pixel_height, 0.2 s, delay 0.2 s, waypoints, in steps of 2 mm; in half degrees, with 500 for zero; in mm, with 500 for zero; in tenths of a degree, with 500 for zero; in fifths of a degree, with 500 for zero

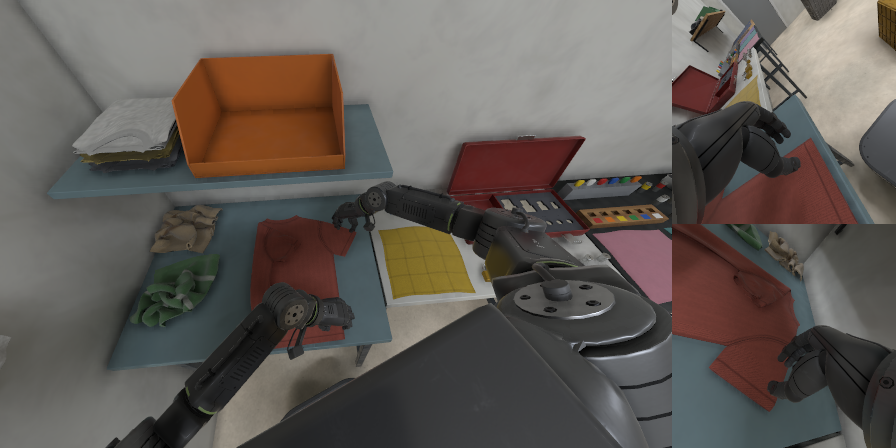R 29 638 487, 1 100 1, -92 0 38, 29, tips 12 19 104, 18 60 105, 3 61 105, -10 61 102, -23 63 92. L -1 639 178, 0 100 2, -98 0 -19, 29, tips 12 -19 104, 18 -60 106, 3 -60 105, -11 -61 102, -23 -62 92. Base. Head -26 52. Camera 1475, 0 78 62, 100 0 0

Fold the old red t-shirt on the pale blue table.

R348226419498499501501t500500500i500500500m500500500r500500500l499500500 L335326416498501500499t500499500i500501500m500501500r500501500l500500500 B500500500 E502500
